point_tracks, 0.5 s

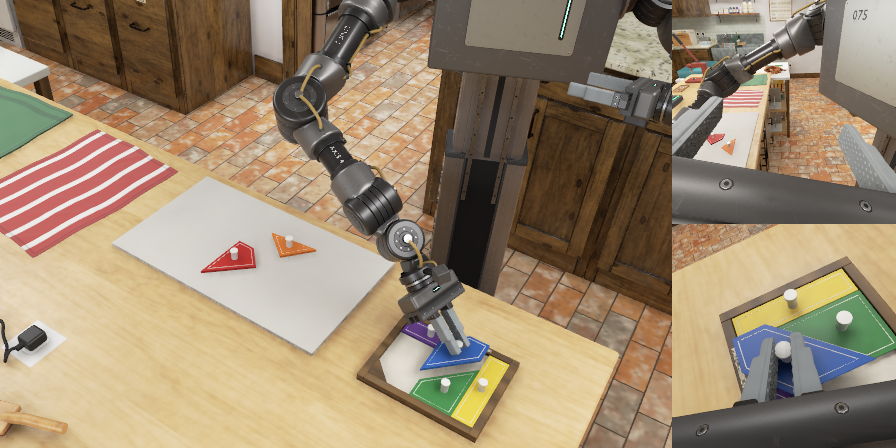R 214 211 1244, 49 87 0, -74 41 -54, 14. L 427 -238 1207, -83 -32 46, 55 -30 78, 110. Camera 1006, 3 -77 -64
0: (423.5, 283.7, 1.244)
1: (463.1, 338.4, 1.253)
2: (450.7, 348.1, 1.235)
10: (658.3, 100.6, 1.152)
11: (595.4, 78.1, 1.258)
12: (574.3, 89.3, 1.156)

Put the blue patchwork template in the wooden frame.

0: (422.9, 287.9, 1.251)
1: (459.8, 344.3, 1.256)
2: (452.5, 350.0, 1.245)
10: (657.7, 100.3, 1.152)
11: (594.9, 77.9, 1.258)
12: (573.8, 89.0, 1.157)
